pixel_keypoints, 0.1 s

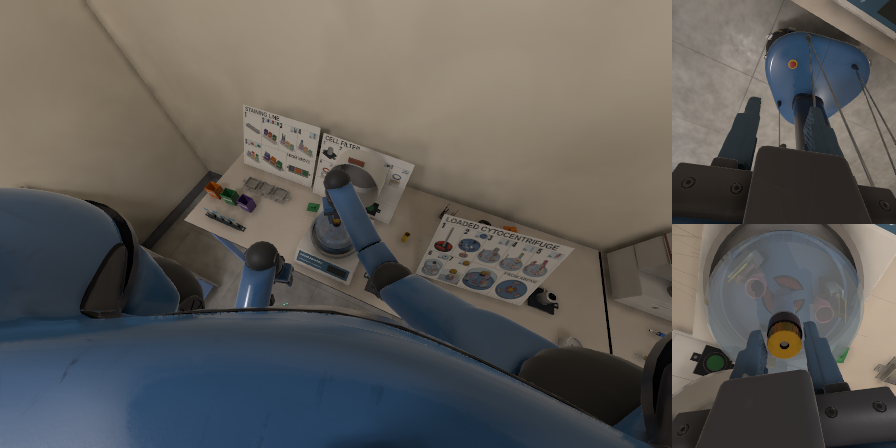R 3 -19 856, 0 47 88, -99 11 -6, 38. L -176 184 733, 0 47 88, 99 13 -7, 44. Base. Camera 954, 0 -47 -88

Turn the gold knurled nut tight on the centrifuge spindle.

R500465500502491499497492501 L437566500 B500500500
